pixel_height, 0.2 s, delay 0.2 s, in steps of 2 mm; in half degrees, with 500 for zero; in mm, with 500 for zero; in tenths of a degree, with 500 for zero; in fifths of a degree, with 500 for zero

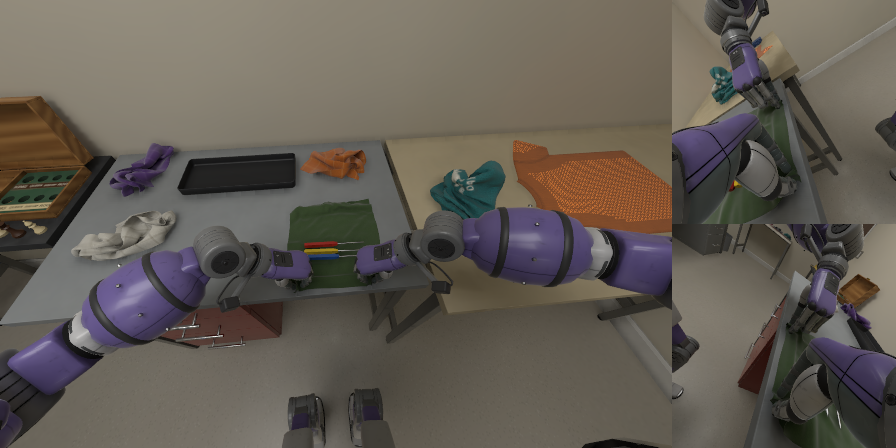R 81 527 205, 0 100 1, -100 0 9, 2, tips 14 33 125, 16 56 126, 6 43 74, -10 40 66. L -90 527 192, 0 100 1, -97 0 -26, 2, tips 15 -33 125, 16 -56 126, 7 -44 75, -10 -40 66. Base. Head -5 55. Camera 1343, 0 82 58, 100 0 0

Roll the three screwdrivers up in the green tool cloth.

R367280406500500500498t501509499i501492498m500500500r500500500 L299285406500500500498t500491499i501507499m500500499r500500499 B500500500
